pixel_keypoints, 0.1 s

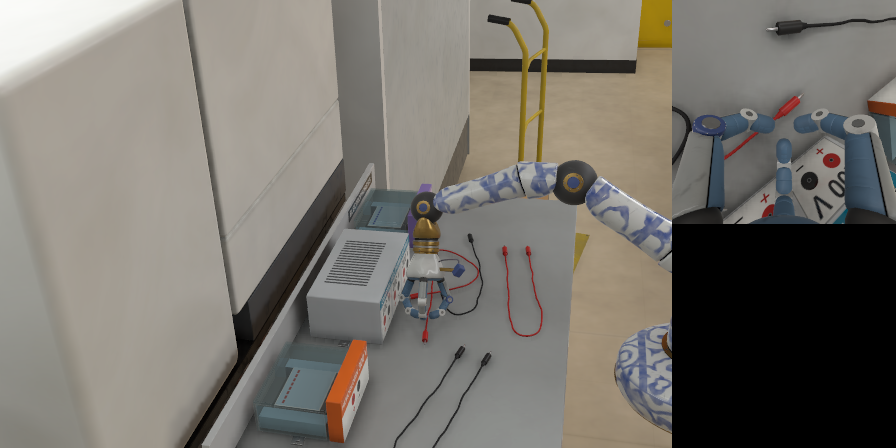R 200 214 1869, -2 100 1, -95 -2 -32, 24, tips 0 -20 133, 18 10 133, -17 10 133. Base. Camera 1109, -7 -88 -47

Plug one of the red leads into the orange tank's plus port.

R588568497594647496580648497t500500500i500500500m500500500 B500500500
